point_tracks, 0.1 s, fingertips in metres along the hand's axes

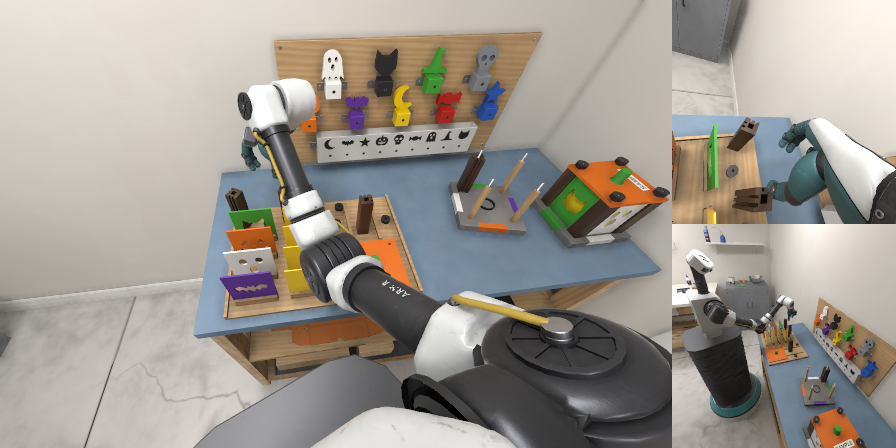R -179 -138 684, -1 63 77, -85 -42 33, 51, tips 15 14 124, 23 80 125, 6 80 125, -10 40 66, -21 39 60. Base. Head -29 49. Camera 642, 2 -63 -77
0: (253.1, 124.4, 0.591)
1: (274.6, 173.2, 0.672)
2: (253.1, 163.2, 0.696)
3 thumb: (0.015, 0.014, 0.124)
4 index: (0.023, 0.080, 0.125)
5 middle: (0.006, 0.080, 0.125)
6 ring: (-0.010, 0.040, 0.066)
7 little: (-0.021, 0.039, 0.060)
base: (0.000, 0.000, 0.000)
head: (-0.499, 0.851)

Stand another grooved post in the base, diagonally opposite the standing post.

0: (227.7, 129.2, 0.583)
1: (253.5, 177.1, 0.666)
2: (230.5, 168.5, 0.685)
4 index: (0.024, 0.079, 0.125)
7 little: (-0.022, 0.039, 0.060)
head: (-0.500, 0.848)
